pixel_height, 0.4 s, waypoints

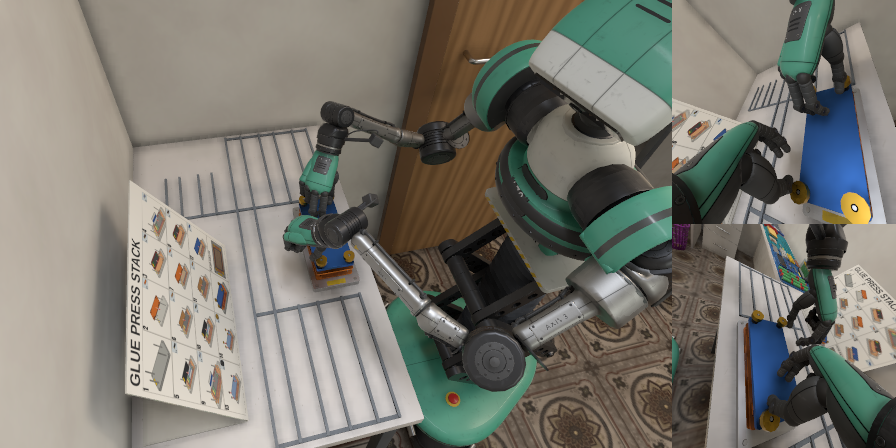R 25 864 738, 1 100 0, -35 0 -94, 31, tips 22 27 124, 24 73 125, 6 73 125, -10 40 66, -22 39 60. L -8 862 605, 0 100 1, 75 1 -66, 31, tips 9 -27 123, 23 -73 125, 6 -73 125, -10 -40 66, -22 -39 60. Base. Camera 948, 5 78 62, 100 -6 0

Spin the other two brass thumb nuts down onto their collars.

R320198083500500500506t488493500i500500500m500501500r500500501l500500499 L317249084500500500504t511505502i500500500m500501500r500500500l500500500 B500500499
